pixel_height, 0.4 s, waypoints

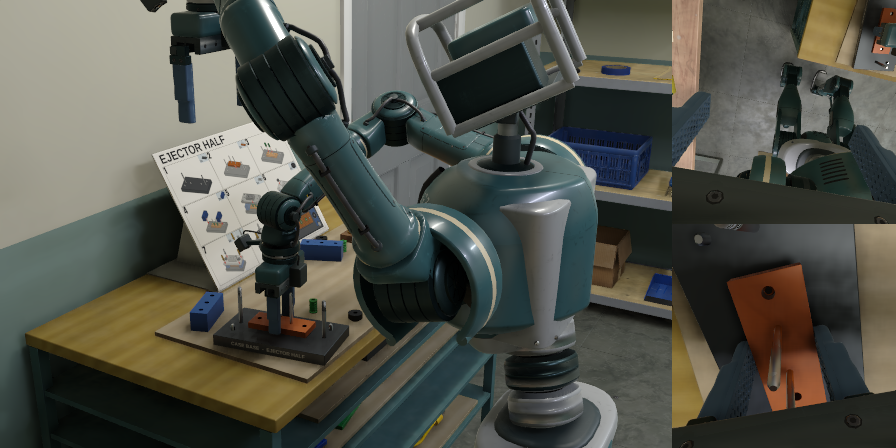R -100 665 1341, -1 100 0, 36 0 93, 46. L -157 217 1071, 0 100 0, 51 0 86, 110. Base. Camera 713, 0 34 94, 100 0 0

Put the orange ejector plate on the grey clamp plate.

R280322043500500500490 L216104496 B500500500
